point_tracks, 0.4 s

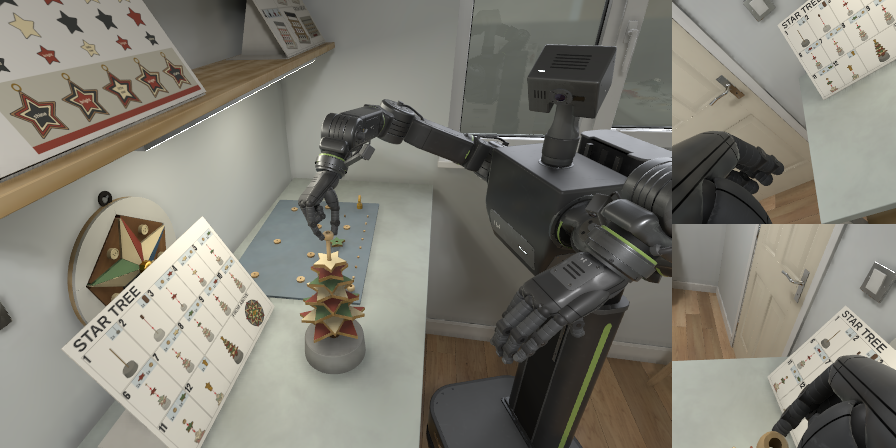R -18 17 765, 25 95 20, -82 31 -48, 8, tips 12 24 104, 13 52 105, 6 38 53, -8 35 47, -18 35 43. L 240 133 472, 5 87 50, 99 -11 11, 81, tips 13 10 103, 18 -89 104, 3 -90 105, -11 -90 102, -24 -88 86. Base. Camera 704, -5 -87 -49
0: (309.7, 170.7, 0.741)
1: (332.0, 229.2, 0.772)
2: (319.7, 234.0, 0.758)
3: (0.012, 0.024, 0.104)
4: (0.013, 0.052, 0.105)
5: (0.006, 0.038, 0.053)
6: (-0.008, 0.035, 0.047)
7: (-0.018, 0.035, 0.043)
10: (561.3, 250.5, 0.412)
11: (576.9, 328.9, 0.477)
12: (497.5, 341.2, 0.466)
13: (0.013, 0.010, 0.103)
14: (0.018, -0.089, 0.104)
15: (0.003, -0.090, 0.105)
16: (-0.011, -0.090, 0.102)
17: (-0.024, -0.088, 0.086)
base: (0.000, 0.000, 0.000)

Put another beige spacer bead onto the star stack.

0: (311.0, 183.7, 0.755)
1: (331.0, 241.4, 0.784)
2: (322.5, 244.9, 0.774)
3: (0.014, 0.037, 0.100)
4: (0.015, 0.041, 0.101)
6: (-0.008, 0.035, 0.048)
10: (561.2, 250.3, 0.412)
11: (576.8, 328.7, 0.477)
12: (497.4, 341.0, 0.466)
